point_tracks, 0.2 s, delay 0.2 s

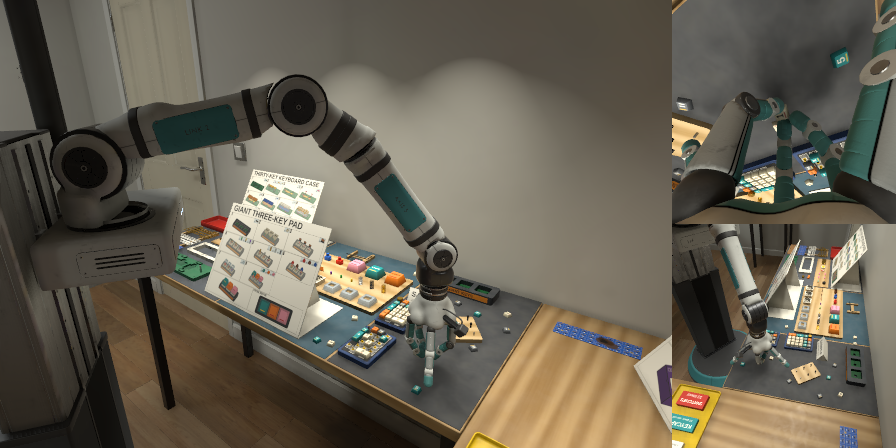R 213 293 932, 1 94 34, -86 -16 49, 13, tips 0 -14 146, 110 -35 132, 9 12 146, -9 13 147, -111 -36 131. Base. Camera 644, -2 -94 -34
0: (431.2, 305.0, 0.891)
1: (434.8, 352.8, 0.924)
2: (420.8, 348.2, 0.940)
3: (0.000, -0.014, 0.146)
4: (0.110, -0.035, 0.132)
5: (0.009, 0.012, 0.146)
6: (-0.009, 0.013, 0.147)
7: (-0.111, -0.036, 0.131)
base: (0.000, 0.000, 0.000)

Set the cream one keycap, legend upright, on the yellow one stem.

0: (426.3, 300.0, 0.892)
1: (429.6, 347.8, 0.925)
2: (416.4, 343.7, 0.940)
3: (0.000, -0.013, 0.146)
4: (0.109, -0.035, 0.132)
6: (-0.009, 0.011, 0.146)
